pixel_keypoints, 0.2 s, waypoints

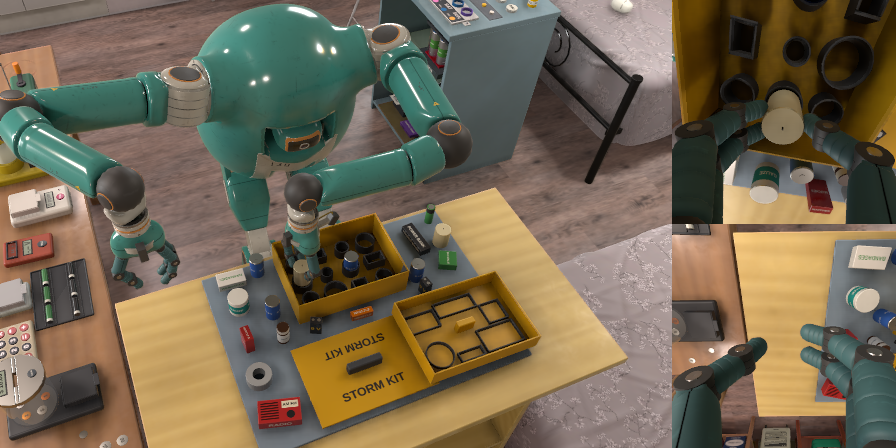R -342 98 1187, -2 65 76, 91 -31 29, 29, tips 0 -24 146, 12 23 146, -12 23 146. L -71 92 1367, -5 64 77, 53 67 -52, 28, tips 0 23 145, 12 -22 146, -12 -22 147. Base. Camera 1893, 3 -64 -76

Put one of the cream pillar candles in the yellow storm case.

R301516500300586499329570501t500500500i500501501m500501501 L467515507470575509462559503t500483494i500511496m500513496 B500500500
